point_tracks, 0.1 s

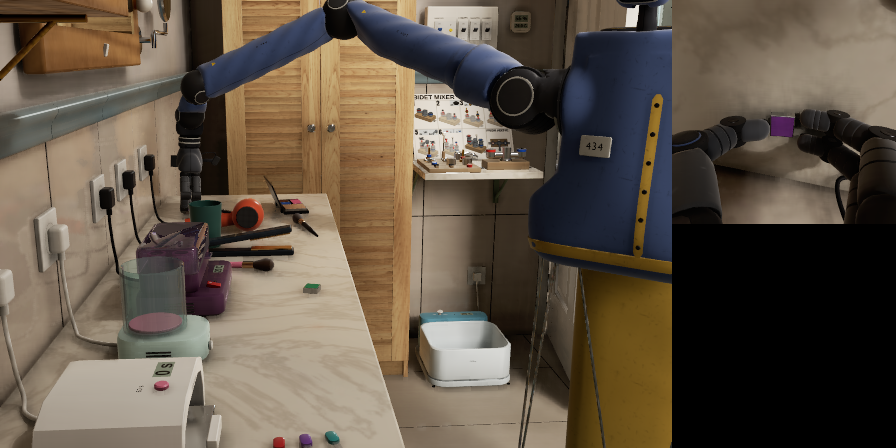R -414 -40 2024, -6 97 23, 27 23 -93, 31, tips 0 -27 159, 15 26 160, -15 26 160. Base. Camera 441, 0 -97 -23
0: (188.1, 166.4, 1.997)
1: (186.6, 206.9, 2.048)
2: (188.1, 210.8, 2.001)
3: (0.000, -0.027, 0.159)
4: (0.015, 0.026, 0.160)
5: (-0.015, 0.026, 0.160)
base: (0.000, 0.000, 0.000)

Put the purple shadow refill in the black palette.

0: (188.4, 167.3, 1.998)
1: (187.0, 208.1, 2.044)
2: (188.2, 211.2, 2.007)
3: (0.000, -0.021, 0.159)
4: (0.015, 0.021, 0.160)
5: (-0.015, 0.021, 0.160)
